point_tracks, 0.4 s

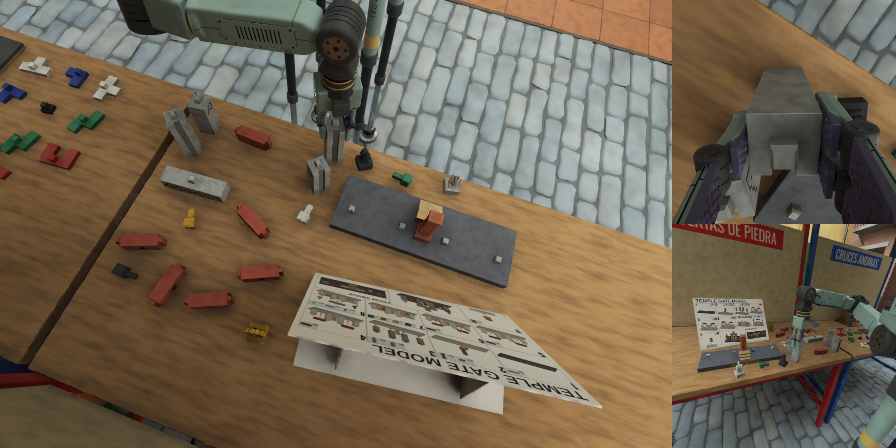R -3 -209 777, -4 36 93, 98 -15 11, 40. Base. Camera 761, 5 -36 -93
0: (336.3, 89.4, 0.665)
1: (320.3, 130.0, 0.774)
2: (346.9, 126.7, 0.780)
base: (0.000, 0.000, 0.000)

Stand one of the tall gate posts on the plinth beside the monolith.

0: (336.4, 88.5, 0.662)
1: (322.3, 129.1, 0.771)
2: (345.1, 126.3, 0.777)
